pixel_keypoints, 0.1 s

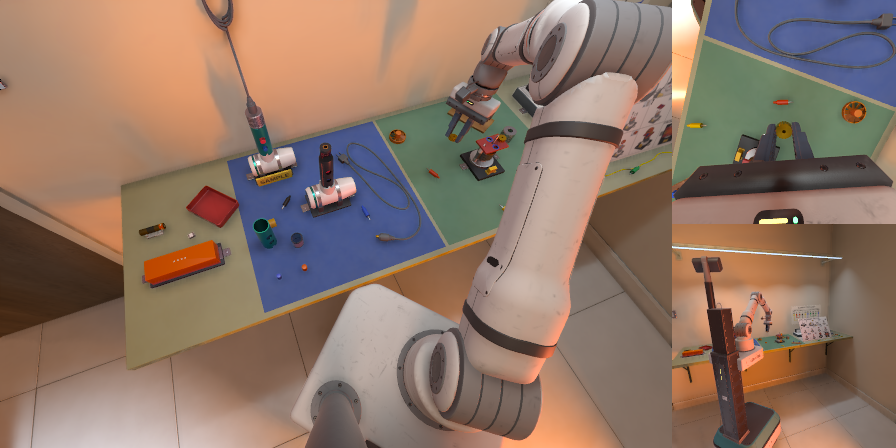R 329 -247 789, -12 56 82, -71 -63 32, 22. Base. Head 28 63. Camera 739, 0 -45 -89

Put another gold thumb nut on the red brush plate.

R667295476645358490638352481 B500500500
